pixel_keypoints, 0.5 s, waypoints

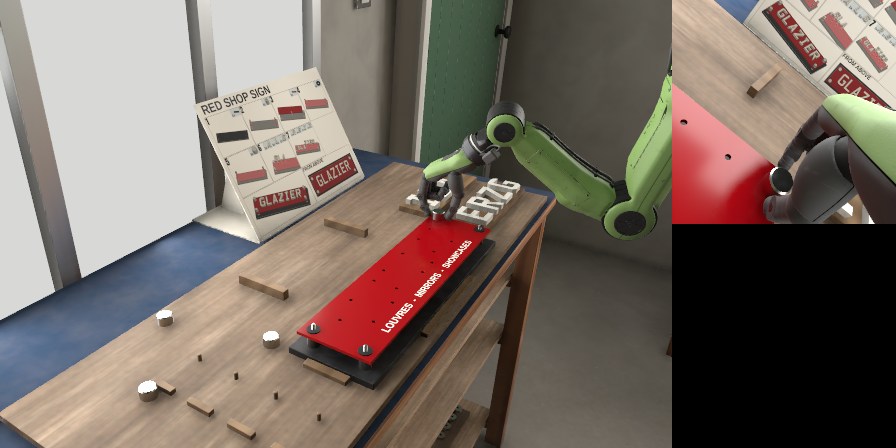R 207 -24 1186, 0 89 46, -90 -20 39, 15, tips 15 26 124, 16 68 125, 6 44 74, -10 40 66. Base. Camera 579, 1 -89 -45

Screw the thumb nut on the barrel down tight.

R605400488611481500591478497t501499500i500500500m500500500r500500500
